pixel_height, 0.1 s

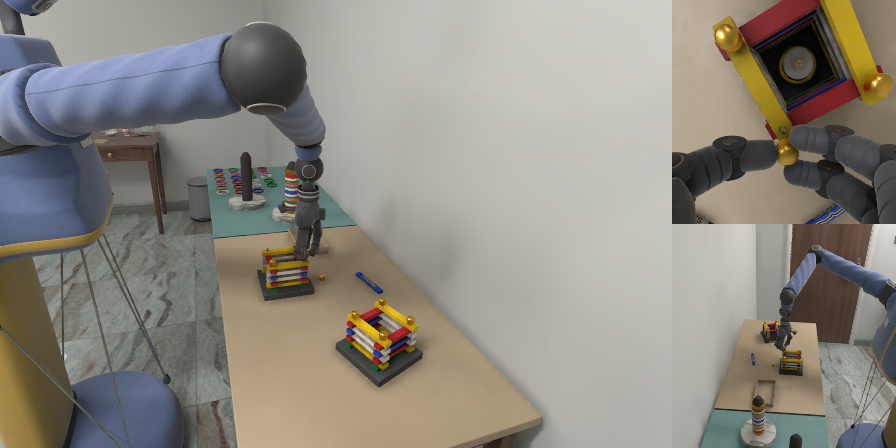R -58 524 969, 0 100 0, 23 0 97, 6, tips 0 -16 158, 15 13 160, -15 11 159. Base. Camera 644, 2 40 92, 100 -5 0

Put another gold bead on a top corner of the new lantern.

R303256117500500500494t500504498i500495497m500498499 B500500500
